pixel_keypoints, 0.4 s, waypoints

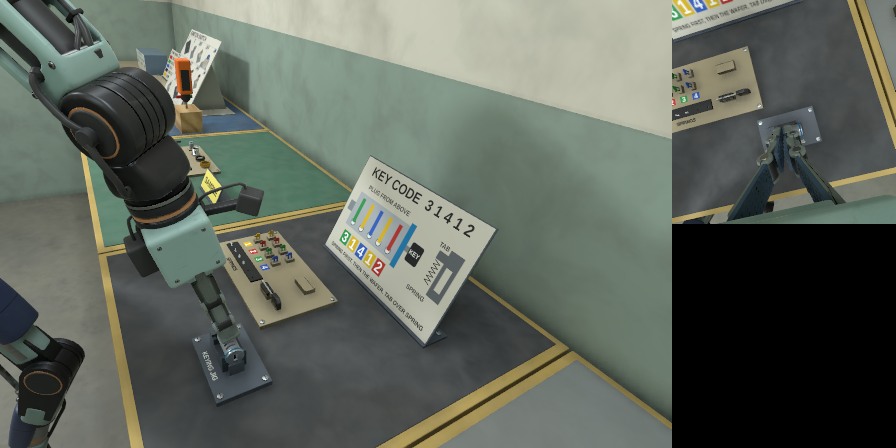R -142 128 511, 15 79 60, 51 46 -73, 2. Camera 437, 9 -87 -49

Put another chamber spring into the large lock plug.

R354545500385638503391659497
